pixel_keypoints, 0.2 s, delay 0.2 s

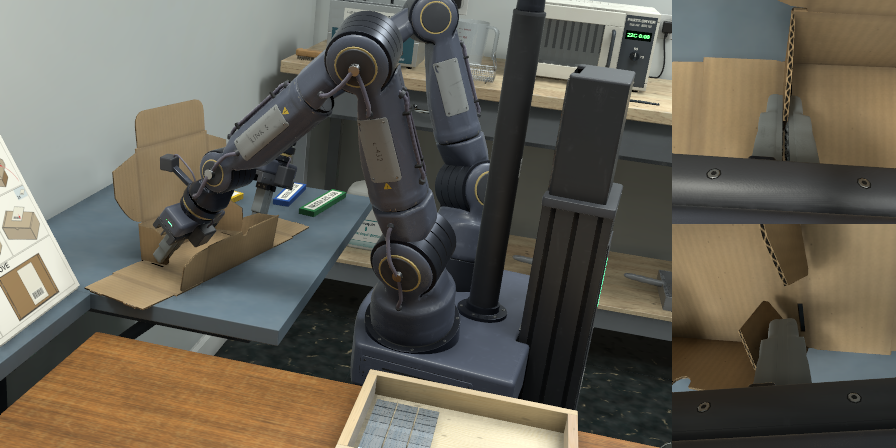R -149 -5 1666, -27 96 4, 47 9 88, 0. L -295 50 1518, -56 61 55, 53 -24 81, 2. Base. Camera 617, 9 -94 -34

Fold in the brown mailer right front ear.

R437412477415505475423506478 L361478501331541499324546502 B500500500
